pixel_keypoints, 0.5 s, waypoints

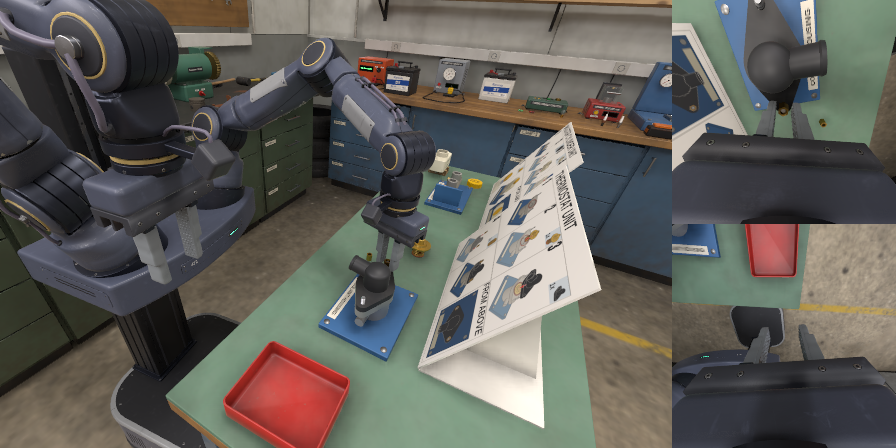R -189 42 378, -6 84 54, -36 48 -80, 40. L 104 73 637, -6 84 54, -70 -42 58, 21. Camera 493, 6 -84 -54

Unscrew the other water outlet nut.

R316409500 L560476500546550491555557510
